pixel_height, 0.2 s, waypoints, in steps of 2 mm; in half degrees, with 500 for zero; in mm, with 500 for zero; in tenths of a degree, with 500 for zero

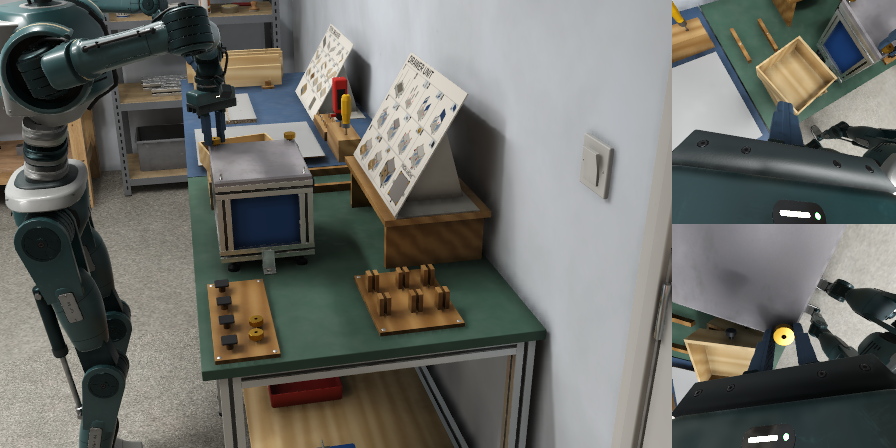R -298 586 1829, 0 100 0, -70 0 -71, 27. L -387 494 2185, 56 76 -32, -49 -1 -87, 0. Base. Camera 1641, -1 41 91, 100 2 0

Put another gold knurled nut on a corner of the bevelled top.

R214138527500548500474 L197066573500500500501 B500500500
